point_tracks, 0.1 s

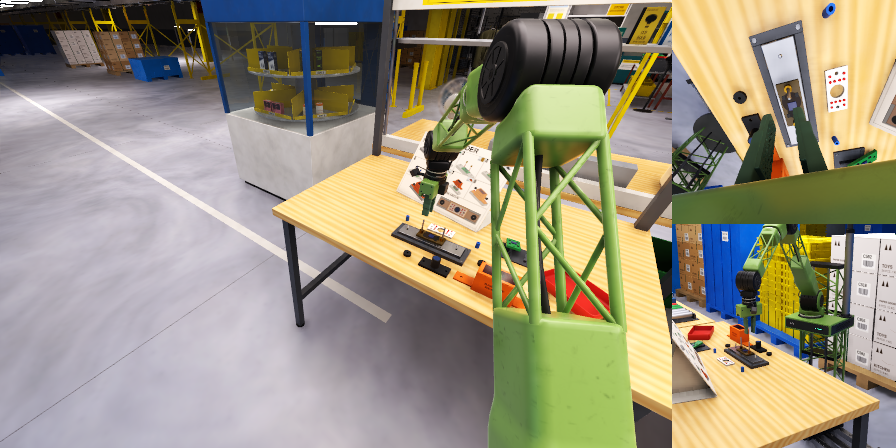R 317 -36 979, 0 82 57, 62 -45 64, 24. Base. Camera 666, 0 -82 -58
0: (432.7, 181.5, 0.910)
1: (423.2, 215.3, 0.965)
2: (428.5, 209.9, 0.993)
base: (0.000, 0.000, 0.000)

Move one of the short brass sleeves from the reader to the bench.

0: (429.6, 188.0, 0.937)
1: (420.5, 220.5, 0.992)
2: (425.7, 215.1, 1.020)
